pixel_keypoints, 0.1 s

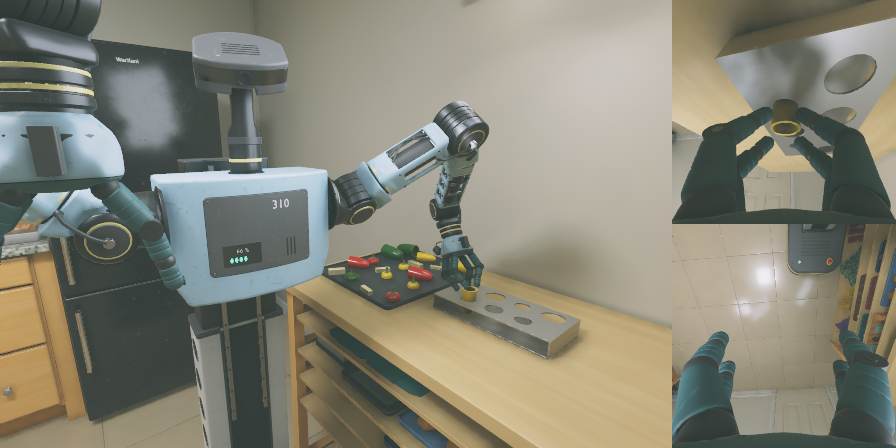R -207 49 284, 1 97 23, 84 -14 52, 112, tips 19 -66 131, 19 66 131, -19 66 131, -19 -66 131. L 357 163 955, 20 95 -24, 92 -9 39, 22, tips 19 19 131, 19 -19 131, -19 -19 131, -19 19 131. Base. Camera 1330, -1 -97 -23

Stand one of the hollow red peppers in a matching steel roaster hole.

R218362500 L616521499633583497623586501t500500500i500500500m500500501r500500500 B500500500
